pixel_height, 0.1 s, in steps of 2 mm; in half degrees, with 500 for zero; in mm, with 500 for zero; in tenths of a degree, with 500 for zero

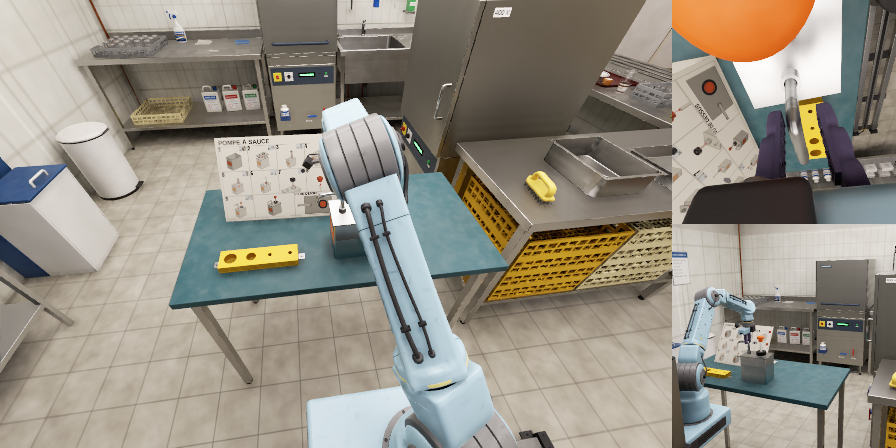R 16 486 638, 0 100 0, 14 0 -99, 26. Base. Camera 1578, 0 70 72, 100 0 0

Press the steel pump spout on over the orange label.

R339178565 B500500500
